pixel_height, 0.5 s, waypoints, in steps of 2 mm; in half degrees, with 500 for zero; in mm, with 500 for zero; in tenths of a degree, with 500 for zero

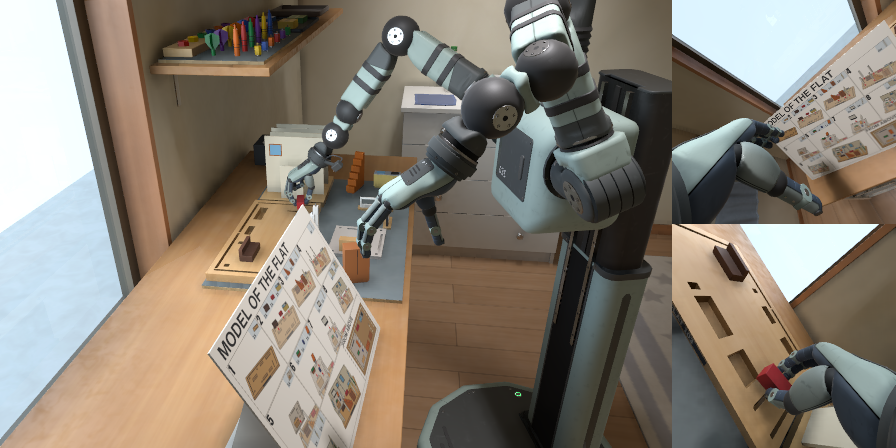R -102 628 1361, 0 100 -1, -100 0 -8, 16, tips 13 26 104, 19 55 105, 5 54 105, -9 36 47. L 82 353 635, 0 100 0, 99 0 11, 81, tips 13 10 103, 18 -89 104, 3 -89 105, -11 -90 102. Base. Camera 1458, -1 46 89, 100 1 0

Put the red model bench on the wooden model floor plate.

R263213413501516500485t501511496i499495499m501495498r500500500 L401240552 B500500500
